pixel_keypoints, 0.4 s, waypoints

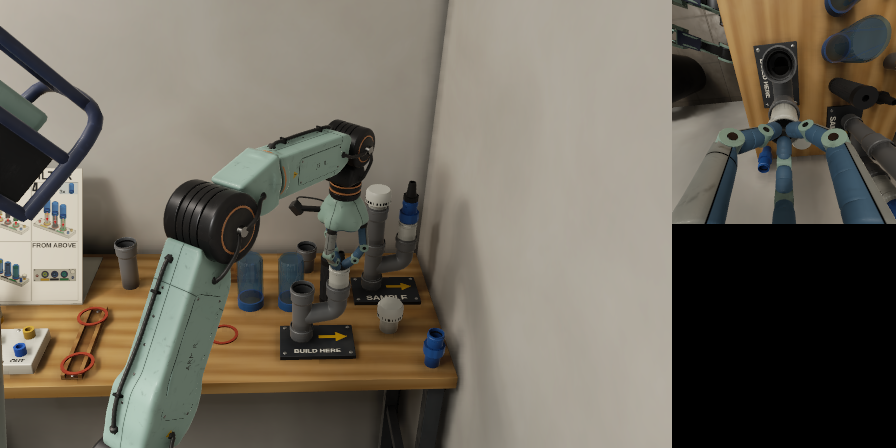R 8 74 1271, -6 87 50, 52 -40 76, 7, tips 0 -12 146, 10 5 145, -10 6 145. Base. Camera 896, 4 -87 -50

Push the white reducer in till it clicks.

R507492510497577505507563513t500494503i506504504m493504504 B500500500
